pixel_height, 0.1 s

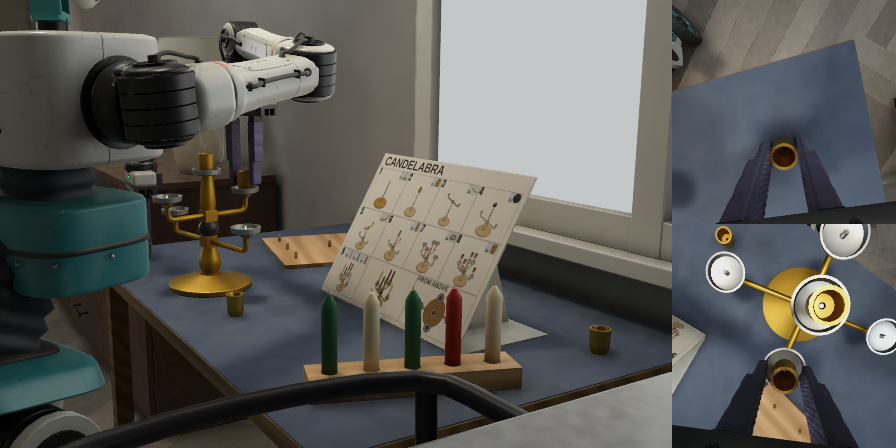R -174 199 1471, 0 100 1, -81 0 58, 39. L -421 373 1653, 0 100 0, -38 0 92, 29. Base. Camera 401, 0 19 98, 100 0 0

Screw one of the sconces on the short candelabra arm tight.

R244177200500446500500 L143245026500500500471 B500500500
